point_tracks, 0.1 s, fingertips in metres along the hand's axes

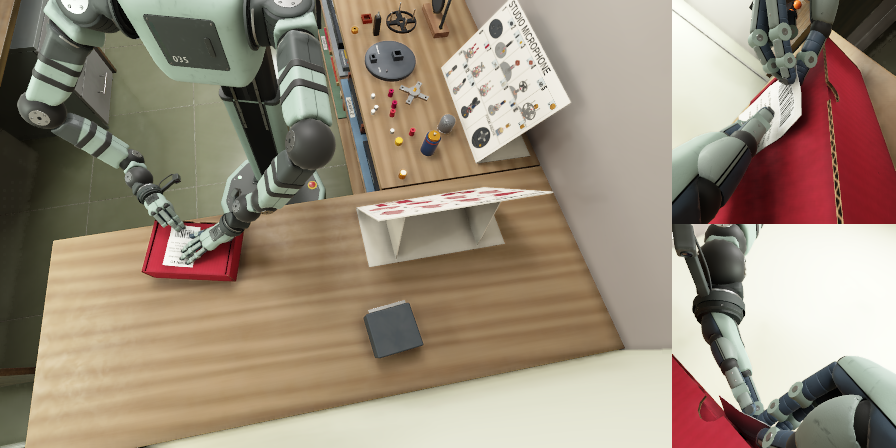R -428 8 916, 55 80 24, 34 4 -94, 0, tips 12 33 104, 19 42 105, 5 42 103, -8 37 47. L -342 62 946, -19 44 88, 87 -34 36, 25, tips 47 -87 63, 22 -121 81, 4 -130 84, -14 -121 83. Base. Camera 1754, 2 -36 -93
0: (149.4, 189.9, 0.888)
1: (179.4, 225.8, 0.925)
2: (178.7, 226.2, 0.907)
3 thumb: (0.012, 0.033, 0.104)
4 index: (0.019, 0.042, 0.105)
5 middle: (0.005, 0.042, 0.103)
6 ring: (-0.008, 0.037, 0.047)
10: (208.5, 226.4, 0.841)
11: (222.4, 241.9, 0.954)
12: (206.4, 247.8, 0.938)
13 thumb: (0.047, -0.087, 0.063)
14 index: (0.022, -0.121, 0.081)
15 middle: (0.004, -0.130, 0.084)
16 ring: (-0.014, -0.121, 0.083)
base: (0.000, 0.000, 0.000)

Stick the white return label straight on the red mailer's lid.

0: (149.4, 190.2, 0.888)
1: (179.5, 226.0, 0.926)
2: (178.7, 226.4, 0.907)
3 thumb: (0.013, 0.041, 0.101)
4 index: (0.018, 0.037, 0.103)
5 middle: (0.005, 0.041, 0.103)
10: (209.6, 227.9, 0.848)
11: (223.6, 242.9, 0.961)
12: (208.5, 248.5, 0.946)
13 thumb: (0.047, -0.088, 0.063)
14 index: (0.022, -0.120, 0.081)
15 middle: (0.004, -0.127, 0.088)
16 ring: (-0.014, -0.122, 0.081)
